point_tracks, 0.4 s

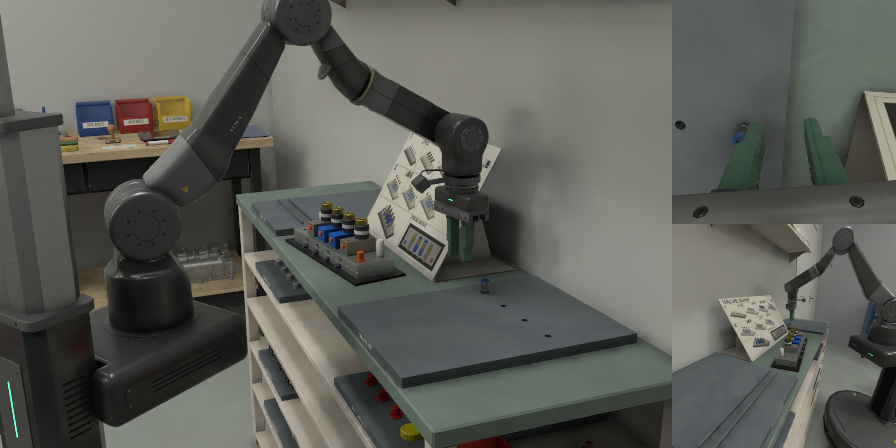R 236 54 1435, 2 96 28, -46 -24 86, 31. Base. Camera 548, -3 -96 -28
0: (460.2, 189.9, 1.401)
1: (466.9, 254.7, 1.413)
2: (451.0, 247.5, 1.457)
base: (0.000, 0.000, 0.000)

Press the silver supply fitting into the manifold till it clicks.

0: (486.4, 199.6, 1.377)
1: (493.4, 265.4, 1.388)
2: (476.4, 258.0, 1.432)
